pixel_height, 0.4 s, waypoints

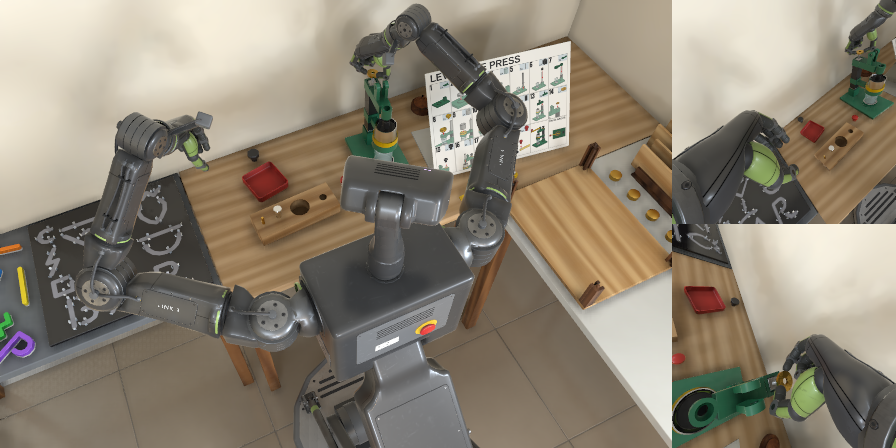R 62 1039 1162, 5 99 9, -90 1 43, 15, tips 17 22 107, 18 61 108, 6 44 66, -10 42 58, -22 41 53. L -294 897 775, 25 97 5, 15 1 -99, 35, tips 16 -21 125, 21 -72 125, 5 -72 125, -13 -72 122, -27 -75 109. Base. Camera 1309, -2 83 56, 100 3 0

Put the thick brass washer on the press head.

R369075267507500492497t500501499i500496498m500500500r500500500l501499501 L202155411500500500501t500500500i500499500m500500500r500500500l500500500 B500500500
